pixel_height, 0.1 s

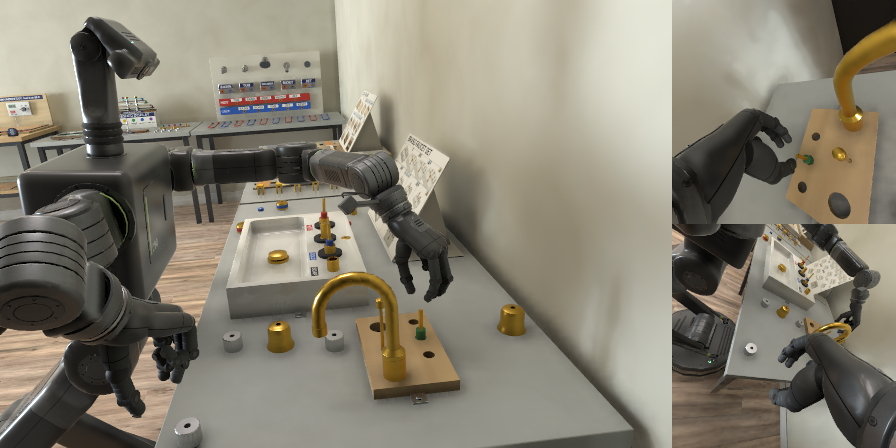R -228 341 452, 0 100 1, 30 -1 95, 42, tips 15 18 124, 24 76 125, 6 76 125, -10 40 66, -22 39 60. L 126 401 766, 0 100 -1, -77 1 64, 24, tips 15 -27 124, 24 -66 125, 6 -67 125, -10 -40 66, -21 -39 60. Base. Camera 519, -2 33 94, 100 6 0

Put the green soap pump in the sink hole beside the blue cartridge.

R153386178500500500499t500500500i500499500m500500500r500500500l500500500 L421292112500500500499t500500500i500499500r500500500l500500500 B500500500
